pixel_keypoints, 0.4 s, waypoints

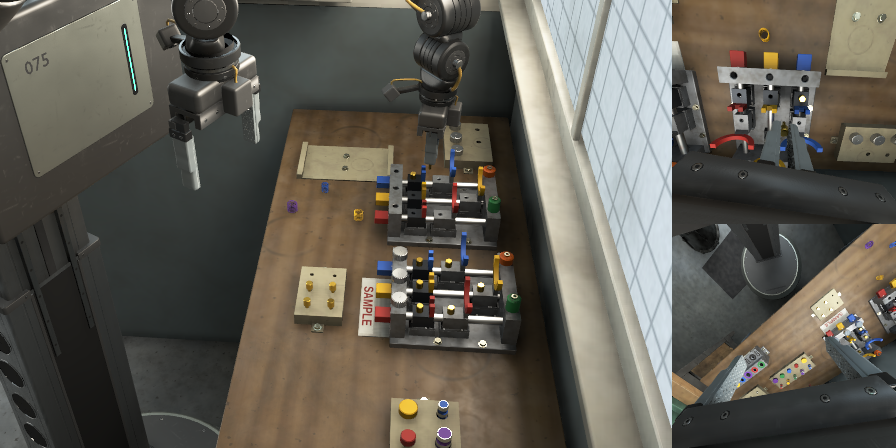R -144 -87 992, 0 77 63, 53 -54 65, 110. L 179 -130 1482, -1 78 63, 25 -61 75, 11. Base. Camera 964, 0 -78 -63

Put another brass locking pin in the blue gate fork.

R376268500 L608327531603402527603411533 B500500500
